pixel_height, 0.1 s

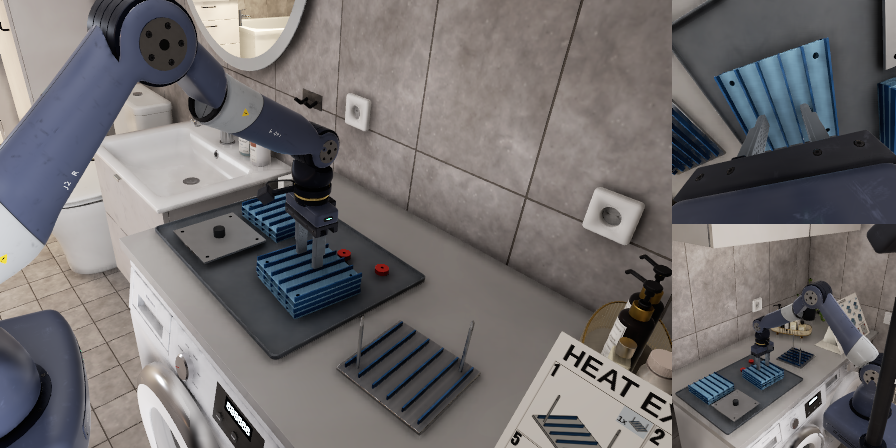R -22 539 786, -1 100 -1, -56 0 83, 48. Base. Camera 618, 3 51 86, 100 -5 0

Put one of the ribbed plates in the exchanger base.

R307258066500500500500 B500500500
